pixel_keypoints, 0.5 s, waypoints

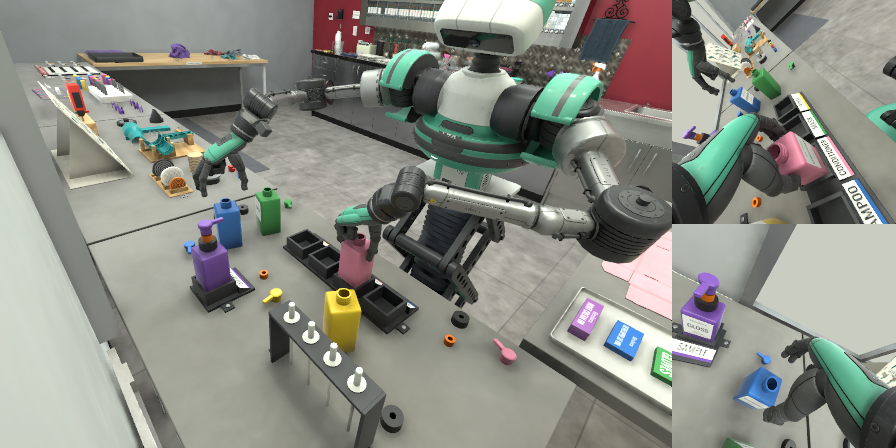R -280 -90 831, -7 84 53, -90 17 -39, 82, tips 15 -2 124, 24 95 125, 6 95 125, -10 40 66, -21 39 60. L 47 53 740, -8 84 54, 69 44 -58, 53, tips 15 -11 125, 24 -78 125, 7 -79 125, -10 -42 56, -22 -42 51. Base. Camera 561, 8 -84 -53

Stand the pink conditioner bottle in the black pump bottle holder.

Rt500501500i500500500m500500500r500500499l500500500 L526472511529550516511532504t501478497i499512498m500512497r500500500l501501501 B500500500
